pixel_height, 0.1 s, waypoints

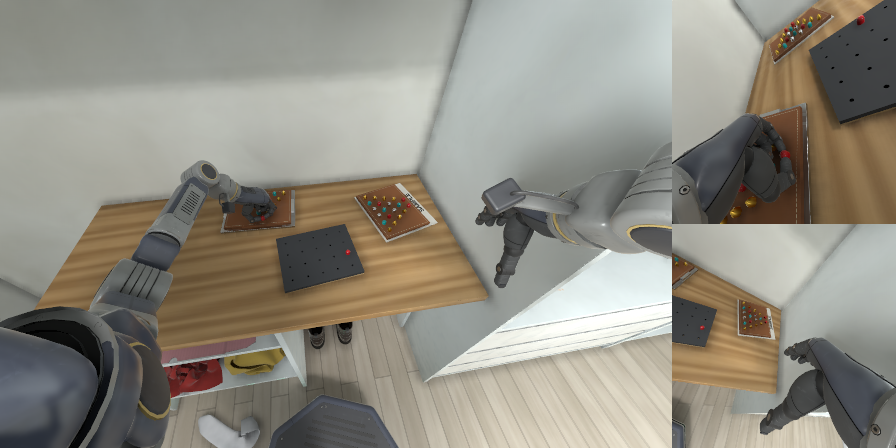R 247 322 236, 0 100 0, 18 0 98, 96, tips 15 -12 123, 21 106 124, 4 106 125, -13 107 122, -28 104 102. L -237 604 553, 0 100 0, -84 0 -54, 2, tips 18 -34 106, 18 -58 108, 7 -44 63, -10 -42 56, -22 -42 51. Base. Camera 619, 0 75 66, 100 0 0

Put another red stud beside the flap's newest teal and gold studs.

R491246297500500499500 L262218016500500500504t500502500i500497500m500500502r500500501l501501501 B500500500
